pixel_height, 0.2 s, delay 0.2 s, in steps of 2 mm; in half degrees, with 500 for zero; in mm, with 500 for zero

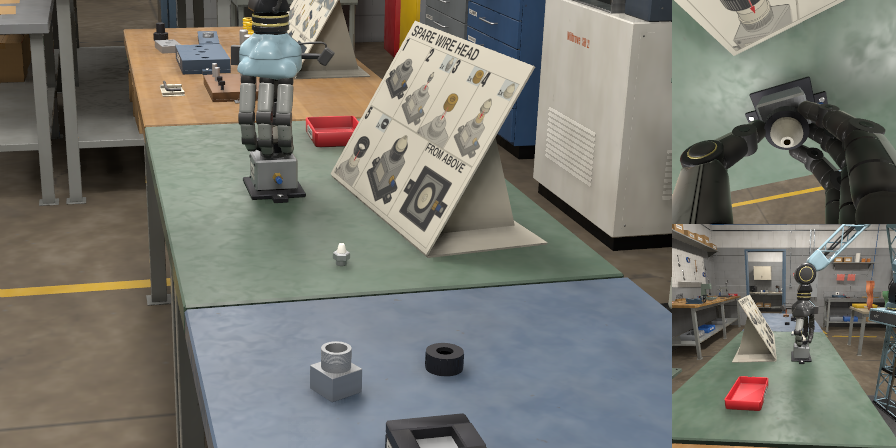R -101 468 1801, 0 100 0, -12 0 -99, 48, tips 0 -34 175, 30 26 177, 0 38 178, -30 18 175. Camera 1436, 0 32 95, 100 -1 0

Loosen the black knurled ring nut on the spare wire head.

R270136485500407501485t500527491i500489497m500475494r500497499
